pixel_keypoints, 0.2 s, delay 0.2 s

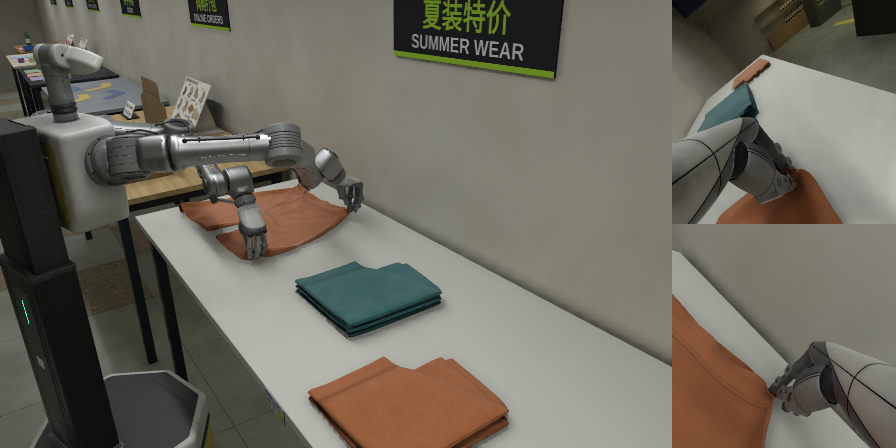R 48 -56 1983, 9 90 43, 70 -36 62, 0, tips 21 60 129, 31 62 138, 5 46 130, -11 49 129. L -252 92 1721, 3 90 43, -48 -36 80, 0, tips 16 -38 135, 25 -53 135, 8 -54 136, -11 -52 132. Base. Camera 1587, -4 -92 -40

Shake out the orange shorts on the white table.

R508411497509461497513458497t501519488i488469487m500500500r500500500 L408465496411519495413522495t505459481i495520490m497514492r500500500 B500500500
